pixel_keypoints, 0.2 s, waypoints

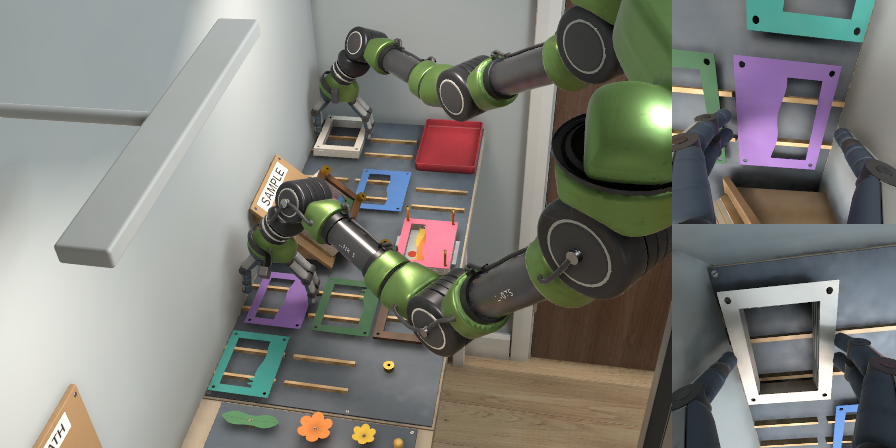R 17 -220 1984, 8 77 64, 97 9 -23, 105, tips 0 -61 145, 12 61 147, -12 61 147. L -105 125 1589, 8 77 64, -97 -9 22, 113, tips 0 66 146, 12 -64 147, -12 -64 147. Base. Camera 1128, -8 -77 -63

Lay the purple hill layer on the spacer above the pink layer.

R502292499484356499529361500t500506501i500496501m500496501 L435526500411592500476602500t500499500i500500500m500500500 B500500500
